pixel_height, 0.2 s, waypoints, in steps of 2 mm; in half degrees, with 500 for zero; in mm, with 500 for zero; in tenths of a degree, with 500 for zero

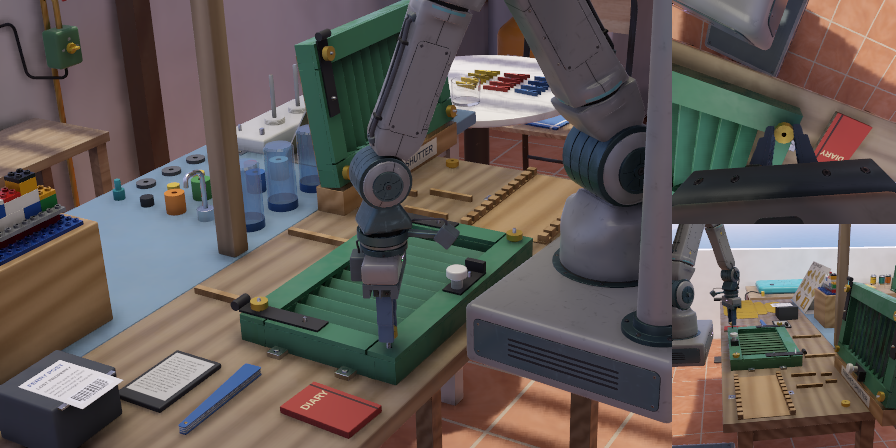R 25 752 1356, 0 100 0, -16 0 -99, 24. Base. Camera 1608, -2 40 92, 100 6 0

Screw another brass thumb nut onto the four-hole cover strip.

R387334422500500500476 B500500500
